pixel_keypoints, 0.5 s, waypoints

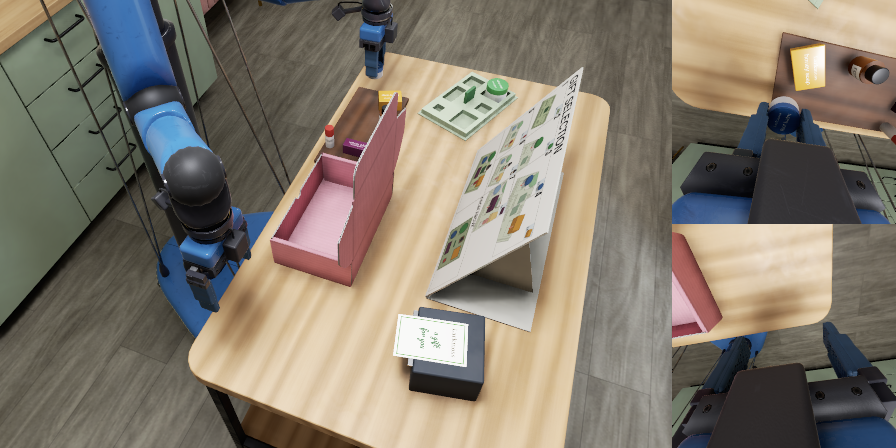R -172 82 861, 2 64 77, -37 72 -58, 94. L 94 -381 1326, 3 63 77, -37 72 -58, 39. Base. Camera 880, -2 -63 -77

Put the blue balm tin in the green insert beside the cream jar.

R376505500 L623173500613251503618234498 B500500500
